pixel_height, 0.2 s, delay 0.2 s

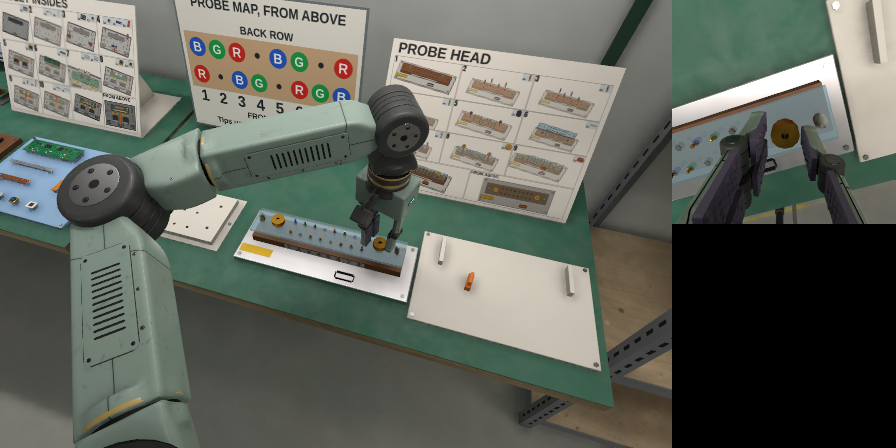R 74 541 411, 0 100 0, 81 0 -59, 30. Base. Camera 621, -1 77 63, 100 1 0

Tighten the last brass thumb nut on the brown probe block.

R379236080500399500500 B500500500
